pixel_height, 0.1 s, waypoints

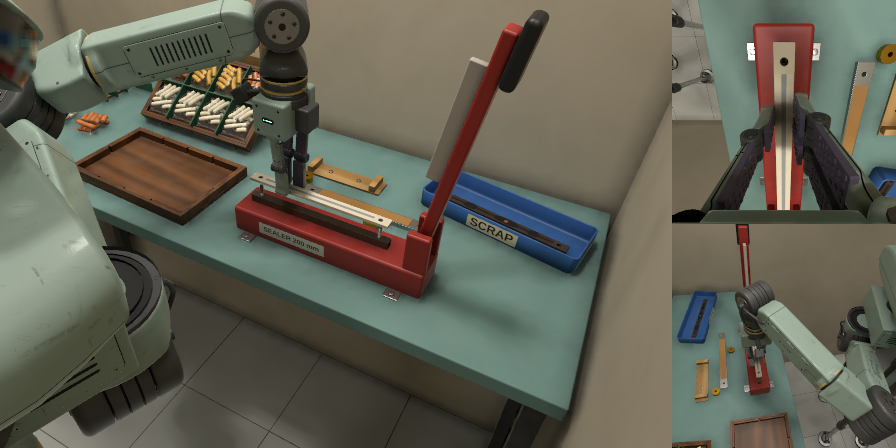R -63 467 672, -1 100 0, 48 0 88, 17. Base. Camera 577, 2 64 77, 100 -3 0

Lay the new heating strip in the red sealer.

R286180108500502499493 B500500500
